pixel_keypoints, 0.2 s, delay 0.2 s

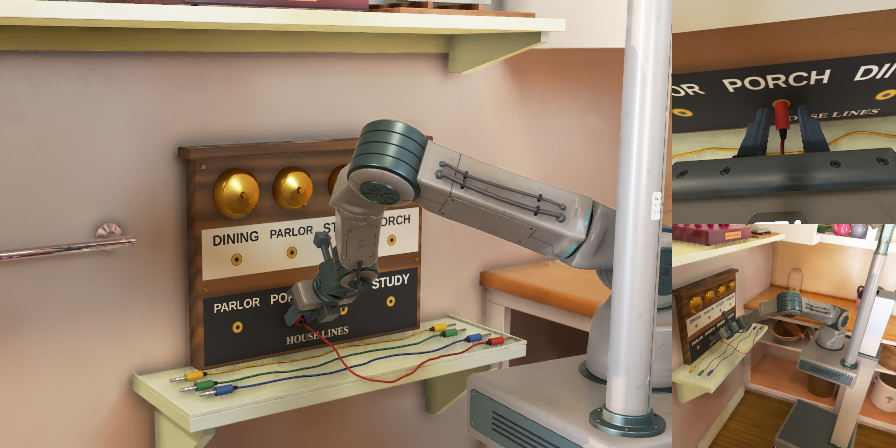R -67 171 1780, -44 48 76, 84 -9 54, 30. Base. Camera 551, 0 -99 -17

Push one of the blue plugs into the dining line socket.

R493591496453635497477629497 B500500500
